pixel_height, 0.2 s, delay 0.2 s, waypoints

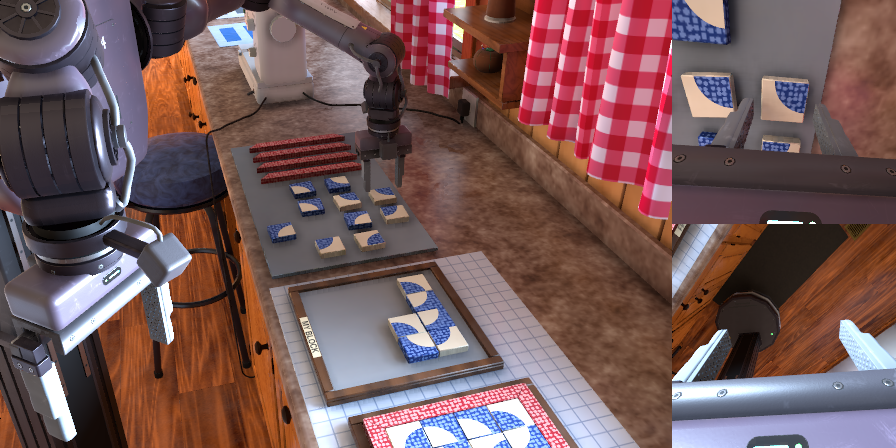R -192 401 418, 0 100 0, -44 0 -90, 110. L 86 711 1306, 0 100 0, 97 0 24, 60. Base. Camera 762, -1 53 85, 100 2 0

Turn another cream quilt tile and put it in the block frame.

R113371361500500500500 L382189034501500499500 B500500500
